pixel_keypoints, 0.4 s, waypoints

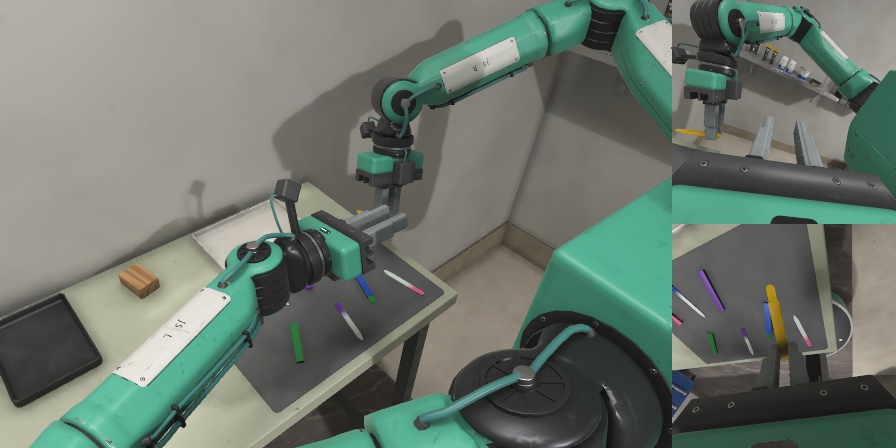R 87 -7 903, -5 93 35, 82 -16 54, 12. L 75 -8 712, 81 -35 47, 58 32 -75, 27. Camera 684, 5 -77 -64

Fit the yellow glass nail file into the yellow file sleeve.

R544437523535520560542513553 L482540499
